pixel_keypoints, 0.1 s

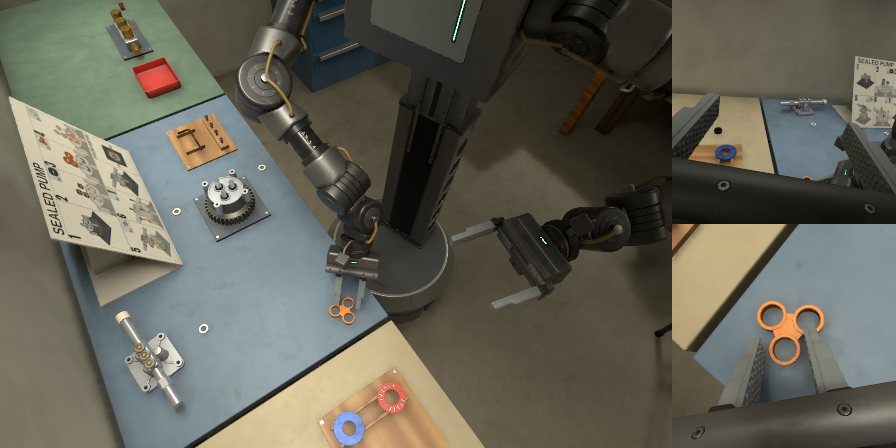R 27 171 900, -11 93 34, -99 -14 7, 36. L 217 72 625, -94 31 -13, -33 -77 55, 110. Base. Camera 868, 1 -54 -84

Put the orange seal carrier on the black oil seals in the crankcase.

R518540500519615501503611499 L707531500 B500500500
